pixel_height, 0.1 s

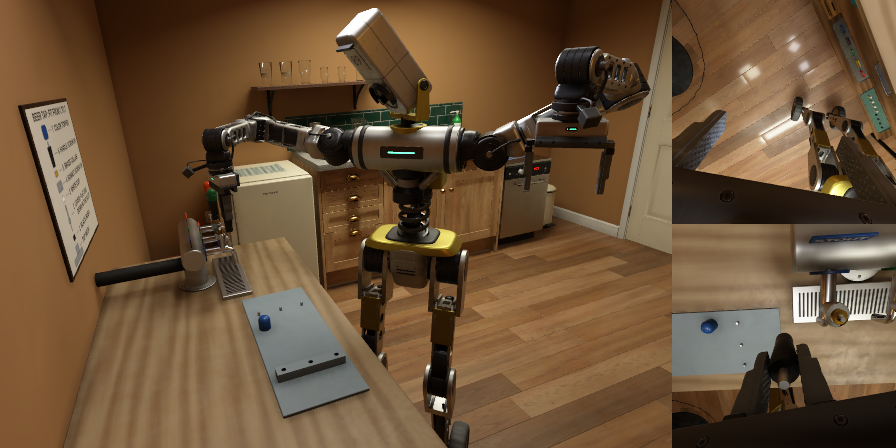R -327 361 1125, 0 100 0, -52 0 85, 26. L 416 218 764, 0 100 0, -91 0 41, 110. Base. Camera 641, -2 34 94, 100 5 0

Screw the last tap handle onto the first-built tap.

R218201307500498500474 L562184423 B500500500
